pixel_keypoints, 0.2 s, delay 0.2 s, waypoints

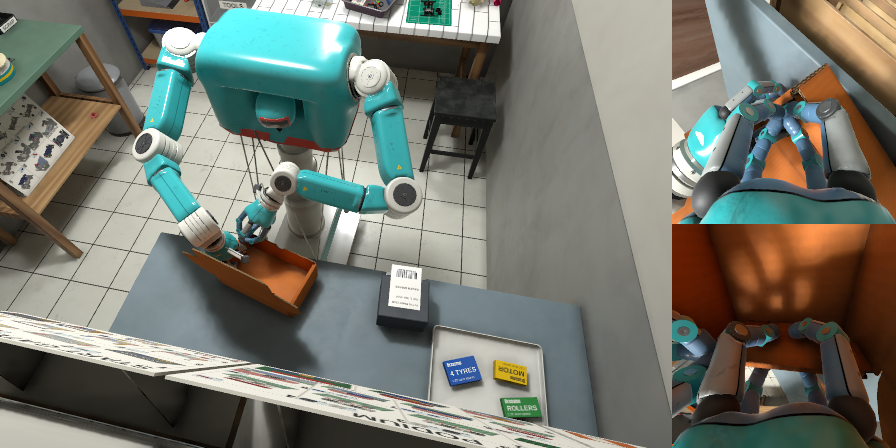R -284 93 1055, 10 40 91, -96 28 -1, 13, tips 0 -15 121, 16 0 121, 0 11 119, -13 0 120. L -247 37 1037, -58 70 42, 29 -30 91, 8, tips 0 13 121, 8 0 120, 0 -9 121, -8 0 120. Base. Camera 1747, -2 -54 -84

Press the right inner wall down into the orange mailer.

R381523501406544501387553499t500491502i509500502m500514505r488500504 L448455478434497508419516451t500530502i534500503m500467503r467500503 B501500500
